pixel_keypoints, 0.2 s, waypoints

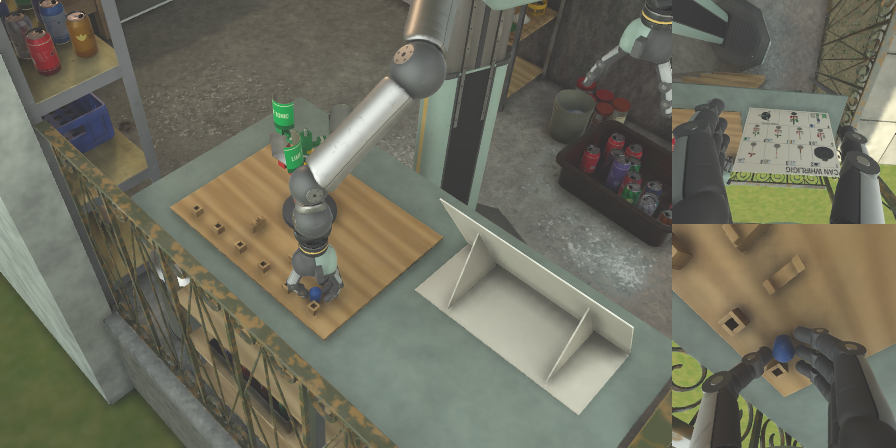R -45 143 1475, 0 66 75, 97 -19 16, 25, tips 0 -23 145, 23 20 147, 0 20 147, -23 20 147. L 550 -249 1274, 0 67 75, 70 53 -48, 126, tips 0 76 145, 23 -74 147, 0 -74 147, -23 -74 147. Camera 1232, 0 -67 -75

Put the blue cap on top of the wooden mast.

R477547504467602503490596504t500500500i500499500m500499500r500498500 L813217500827327500757276500
